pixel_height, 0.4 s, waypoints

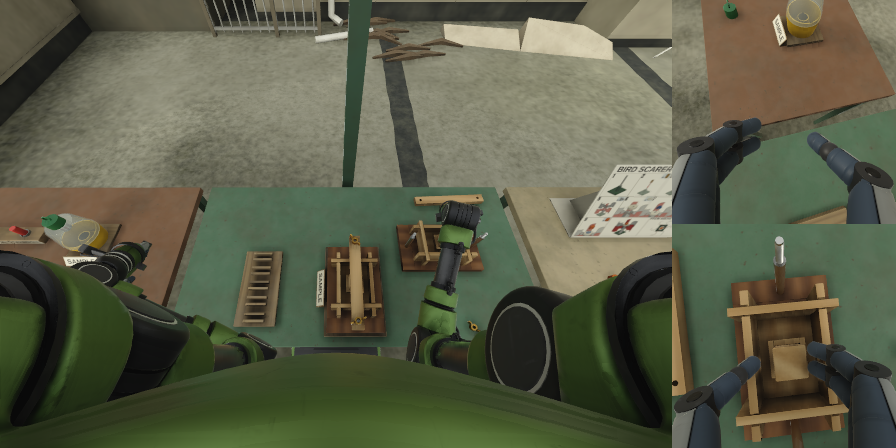R 402 750 365, 34 94 -6, -2 -6 -100, 51, tips 0 -34 145, 12 33 146, -12 33 147. L -558 632 206, -51 85 17, 31 0 95, 50, tips 0 34 145, 12 -33 146, -12 -33 147. Base. Head 0 62. Camera 875, 0 88 47, 100 0 0

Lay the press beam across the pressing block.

R455199120501496493501t500499500i500500500m500500500 L134264242500500500501t500499500i500500500m500501500 B500500500
